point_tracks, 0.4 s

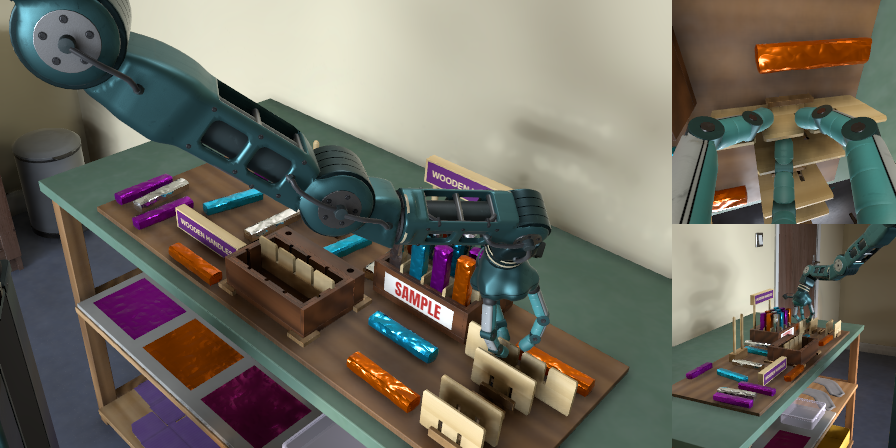R 267 181 1114, 16 91 37, 25 33 -91, 24, tips 0 -20 152, 18 10 152, -18 10 153. Base. Camera 834, 2 -84 -55
0: (503.0, 271.2, 1.069)
1: (502.5, 333.9, 1.134)
2: (515.9, 347.6, 1.094)
3: (0.000, -0.020, 0.152)
4: (0.018, 0.010, 0.152)
5: (-0.018, 0.010, 0.153)
base: (0.000, 0.000, 0.000)

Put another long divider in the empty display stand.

0: (502.9, 271.2, 1.069)
1: (504.4, 336.0, 1.128)
2: (513.7, 345.5, 1.100)
3: (0.000, -0.012, 0.152)
4: (0.012, 0.007, 0.152)
5: (-0.010, 0.006, 0.153)
